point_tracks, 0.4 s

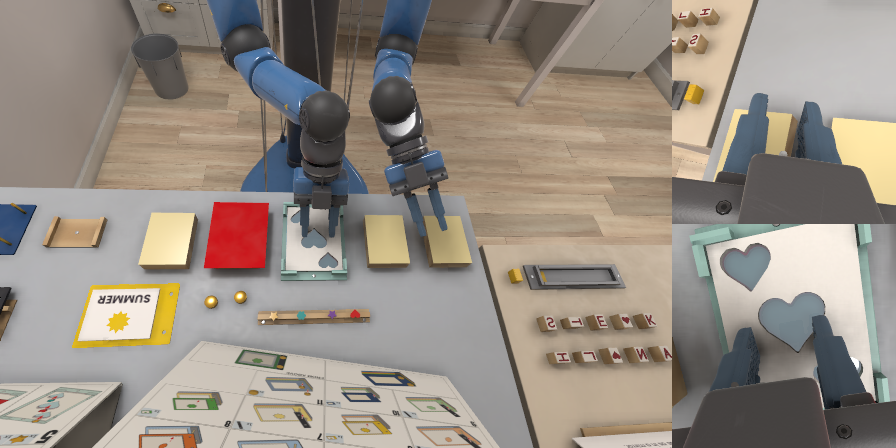R -35 9 644, -8 79 61, -99 -2 -11, 42. L 169 3 576, 33 93 15, -92 29 27, 25. Base. Camera 1459, 10 -48 -87
0: (320.5, 174.0, 0.570)
1: (333.1, 227.7, 0.647)
2: (301.5, 227.3, 0.640)
10: (410.4, 159.2, 0.558)
11: (418.0, 228.1, 0.582)
12: (443.6, 220.7, 0.570)
base: (0.000, 0.000, 0.000)

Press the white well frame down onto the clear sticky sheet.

0: (320.2, 174.0, 0.568)
1: (332.9, 227.8, 0.645)
2: (301.3, 227.4, 0.638)
10: (424.3, 195.7, 0.512)
11: (416.5, 265.3, 0.554)
12: (443.5, 261.4, 0.551)
